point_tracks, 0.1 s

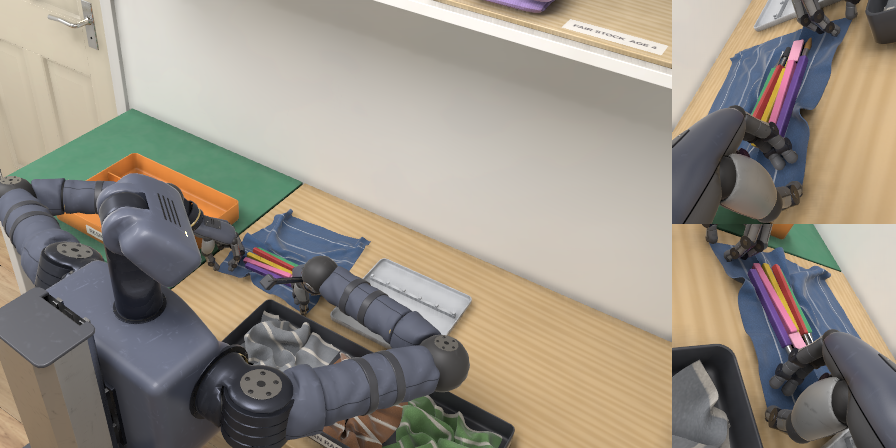R -75 176 1644, -5 75 66, -19 -66 73, 16, tips 15 30 125, 24 61 126, 6 62 126, -10 40 66, -22 39 60. L -262 95 1732, -1 78 63, -98 12 -16, 18, tips 15 -30 124, 24 -63 125, 7 -64 125, -10 -40 66, -22 -39 60. Camera 1183, 5 -78 -62
0: (302.4, 264.1, 1.564)
1: (302.3, 308.7, 1.630)
2: (299.7, 296.7, 1.657)
3: (0.015, 0.030, 0.125)
4: (0.024, 0.061, 0.126)
5: (0.006, 0.062, 0.126)
6: (-0.010, 0.040, 0.066)
7: (-0.022, 0.039, 0.060)
10: (218.1, 224.0, 1.657)
11: (214.6, 264.9, 1.729)
12: (230.9, 262.8, 1.736)
13: (0.015, -0.030, 0.124)
14: (0.024, -0.063, 0.125)
15: (0.007, -0.064, 0.125)
16: (-0.010, -0.040, 0.066)
17: (-0.022, -0.039, 0.060)

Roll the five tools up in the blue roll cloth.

0: (302.7, 264.9, 1.567)
1: (302.1, 307.6, 1.637)
2: (300.3, 299.3, 1.655)
3: (0.015, 0.037, 0.124)
4: (0.024, 0.054, 0.125)
5: (0.006, 0.056, 0.125)
7: (-0.021, 0.039, 0.060)
10: (218.2, 224.5, 1.659)
11: (216.2, 265.2, 1.732)
12: (229.8, 263.5, 1.737)
13: (0.015, -0.032, 0.124)
14: (0.024, -0.058, 0.125)
15: (0.007, -0.059, 0.125)
17: (-0.021, -0.039, 0.060)
